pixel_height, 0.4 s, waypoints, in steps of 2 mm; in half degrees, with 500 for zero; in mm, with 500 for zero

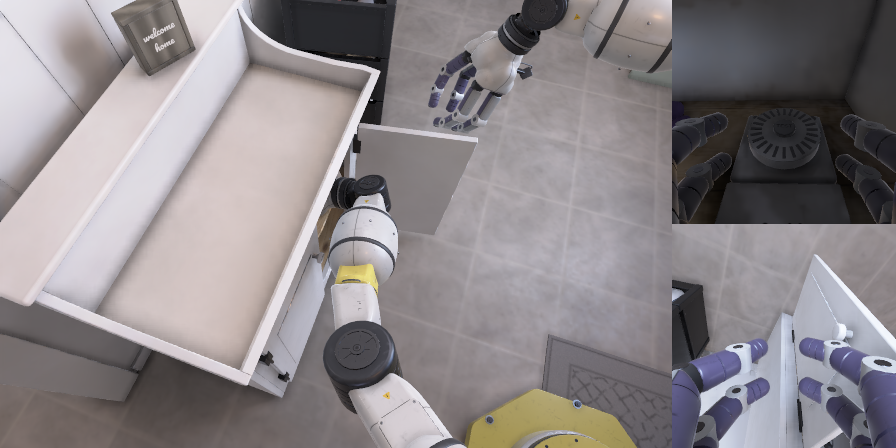R 287 868 767, -40 91 -4, 9 0 -100, 39, tips 29 -32 234, 29 32 234, -29 32 234, -29 -33 234. L -203 1043 653, -85 39 36, 39 0 92, 147, tips 29 87 234, 29 -86 234, -29 -86 235, -29 86 235. Camera 1432, -1 89 45, 100 1 0

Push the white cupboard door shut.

R446112282500500500501t500500500i500500500m500500500r500500500 L276185196500500500501t500500500i500500500m500500500r500500500
